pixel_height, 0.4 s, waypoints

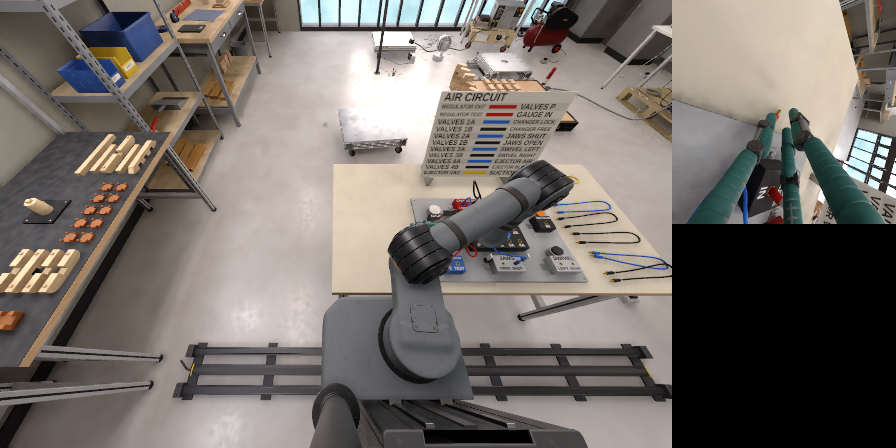R 341 804 506, -45 72 53, -82 -57 6, 24. Base. Head 0 57. Camera 841, 0 84 54, 100 0 0

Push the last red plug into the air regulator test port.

R415227025500500500500 B500500500 E497500
